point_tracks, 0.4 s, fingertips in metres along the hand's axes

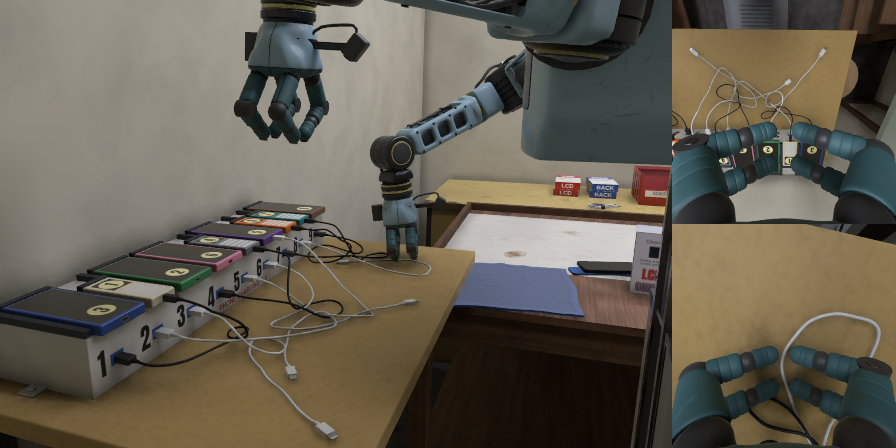R 140 76 1144, 14 97 21, -17 24 -96, 8, tips 19 -12 109, 19 13 109, -19 13 109, -19 -13 109. L -59 -87 649, -6 96 27, -36 23 -90, 12, tips 19 15 109, 19 -14 109, -19 -14 109, -19 14 109. Base. Camera 1199, -1 -97 -24
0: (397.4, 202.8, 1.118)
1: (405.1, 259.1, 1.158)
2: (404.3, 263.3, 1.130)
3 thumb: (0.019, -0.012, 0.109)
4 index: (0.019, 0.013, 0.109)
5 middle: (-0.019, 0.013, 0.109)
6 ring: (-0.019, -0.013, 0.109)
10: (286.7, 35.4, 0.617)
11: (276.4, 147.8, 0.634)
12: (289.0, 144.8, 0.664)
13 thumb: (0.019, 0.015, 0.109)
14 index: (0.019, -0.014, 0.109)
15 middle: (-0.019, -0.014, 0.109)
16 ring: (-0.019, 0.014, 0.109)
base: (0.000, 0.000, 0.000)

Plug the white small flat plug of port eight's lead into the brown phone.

0: (397.6, 205.6, 1.120)
1: (405.0, 262.3, 1.155)
2: (404.4, 265.4, 1.136)
3 thumb: (0.019, -0.005, 0.109)
4 index: (0.019, 0.005, 0.109)
5 middle: (-0.019, 0.006, 0.109)
6 ring: (-0.019, -0.006, 0.109)
10: (286.6, 35.4, 0.616)
11: (276.4, 147.9, 0.634)
12: (289.1, 144.8, 0.663)
